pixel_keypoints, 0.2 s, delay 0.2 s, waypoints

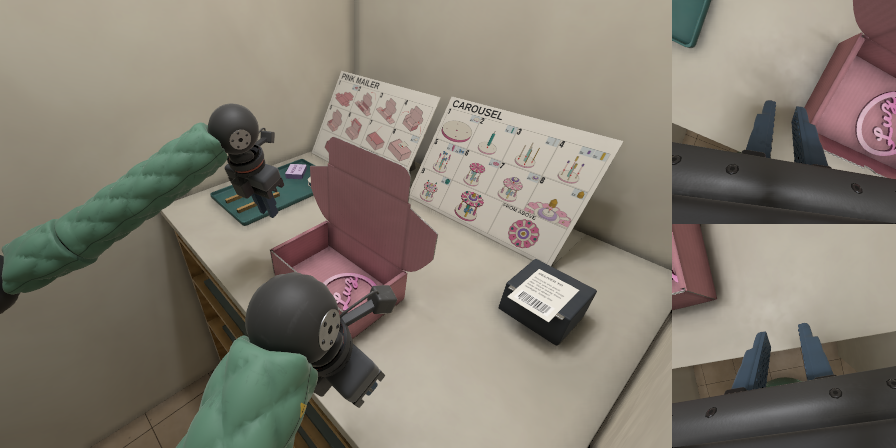R 30 208 511, 34 57 75, 66 43 -62, 30. L -150 -33 820, 16 66 74, 82 33 -47, 19. Base. Camera 589, -3 -81 -58

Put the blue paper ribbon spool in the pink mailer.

R490683501509706500534743500 L413376595433445578423436580 B500500500
